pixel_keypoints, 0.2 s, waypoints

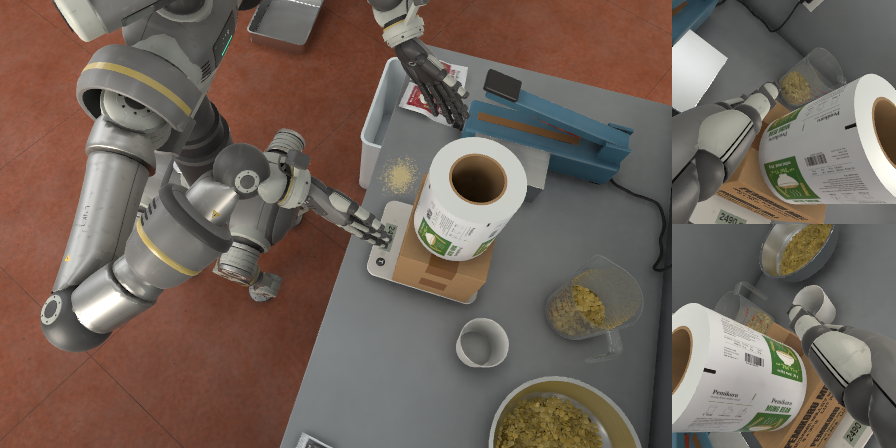R 58 -56 763, 80 -43 43, 36 90 24, 24, tips 46 87 62, 22 118 85, 4 129 85, -15 122 82, -34 103 71. L 139 -176 813, -16 98 -14, -83 -21 -52, 25, tips 46 -88 63, 22 -121 81, 3 -129 85, -15 -122 82, -33 -104 71. Camera 997, 0 -38 -92

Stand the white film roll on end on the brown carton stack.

R472494499532420499544465500t500500500i501502497m500500500r500499500l500499501 L597226500577325501596337498t500500500i500500501r500500500l500501501
